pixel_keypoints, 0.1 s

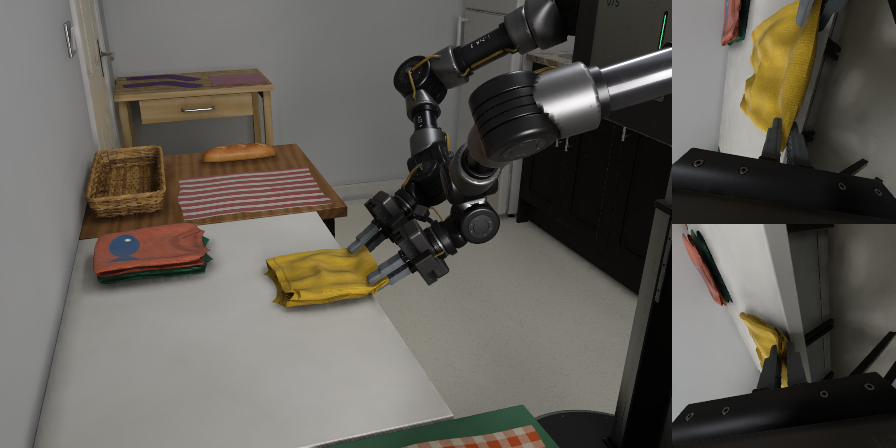R 41 54 1264, -74 66 -12, 55 70 46, 9. L 74 103 1148, -82 55 17, 55 69 46, 9. Base. Camera 574, -2 -92 -40

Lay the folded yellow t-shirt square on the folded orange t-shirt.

R562477499516531500522542498 L595528498543588497536575499 B500500500
